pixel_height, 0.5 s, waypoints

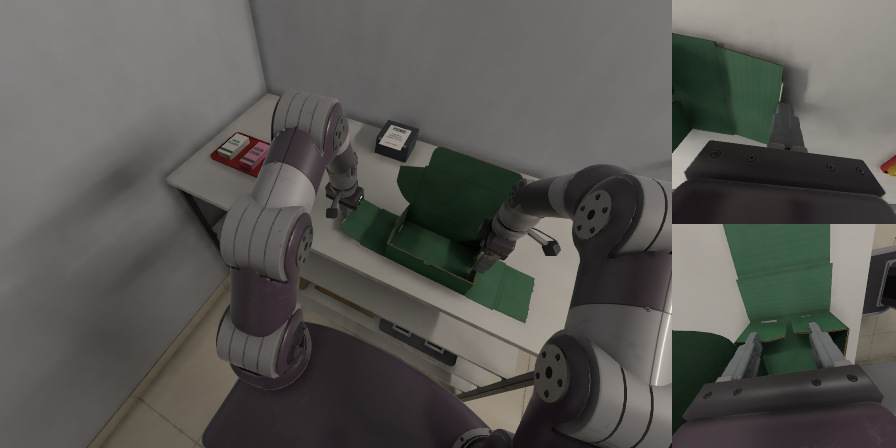R 370 640 360, 1 100 1, -48 2 -88, 67. L 32 690 540, 8 99 13, -85 0 53, 0. Base. Head 29 54. Camera 721, 0 81 58, 100 0 0

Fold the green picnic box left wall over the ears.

R481257071499500501501 L358199085477491457512 B500500500 E500500
